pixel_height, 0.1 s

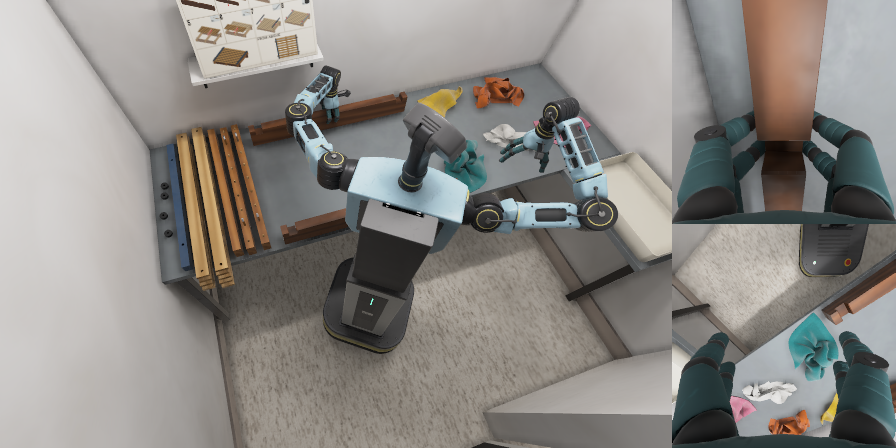R 652 930 750, 0 100 0, -95 0 31, 112, tips 19 -66 131, 19 66 131, -19 66 131, -19 -66 131. L -6 1175 1185, 0 100 0, 31 0 -95, 31, tips 19 24 130, 19 -24 130, -19 -24 131, -19 24 131. Base. Camera 1245, 2 88 47, 100 -2 0

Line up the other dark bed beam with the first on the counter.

R522160315500500500500i500500500 L335119087500500500485t500479491i500532484m500533483r500467483 B500500500
